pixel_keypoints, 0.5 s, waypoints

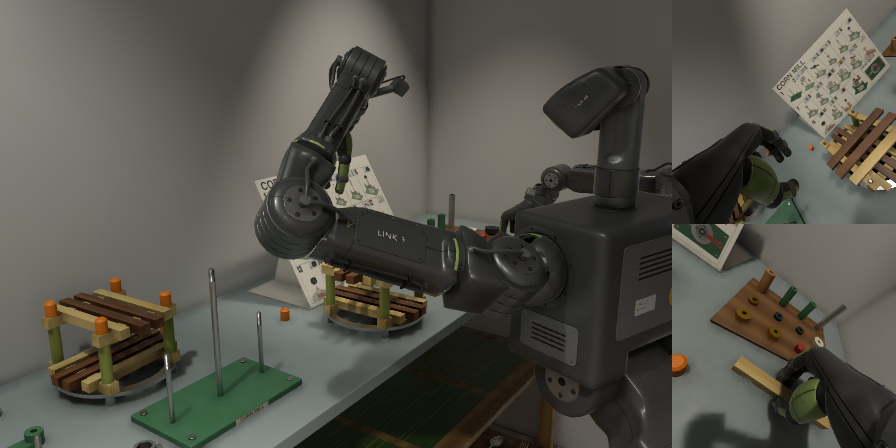R 481 58 1782, 3 97 26, -70 -16 69, 14, tips 15 33 124, 23 63 126, 6 62 125, -10 41 62, -21 40 56. L -9 -71 1174, 2 97 25, 62 19 -76, 32, tips 15 -23 124, 24 -71 125, 7 -70 125, -10 -40 66, -21 -39 60. Base. Camera 545, -2 -97 -26

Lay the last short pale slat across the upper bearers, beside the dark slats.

R679441491680507493673506488t501508498i499495499m500495498r500501495l500501496 L492338501503442500485436500t500500500i500500500m500500500r500500499l500500499 B500500500
